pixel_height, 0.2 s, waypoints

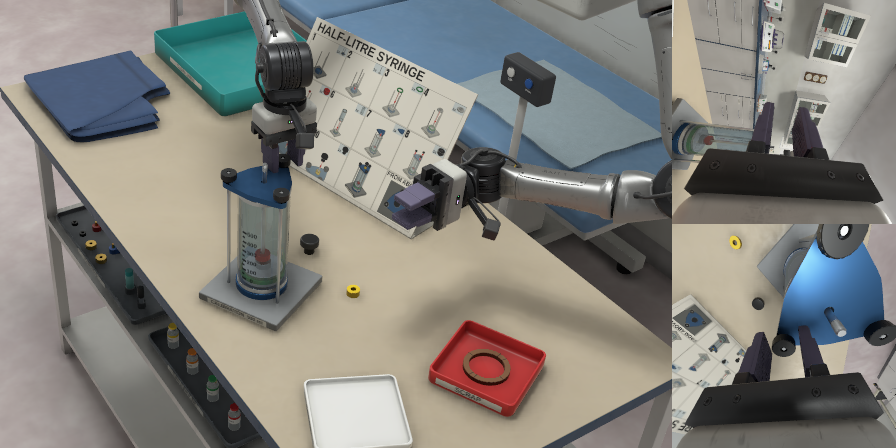R -30 940 1452, 0 100 0, -85 0 -52, 36. L 169 931 1308, -77 0 -64, 0 -100 0, 26. Base. Camera 1191, 4 59 80, 100 -6 0

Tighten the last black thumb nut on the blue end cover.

R282157251500500500477 L406209259 B500500500
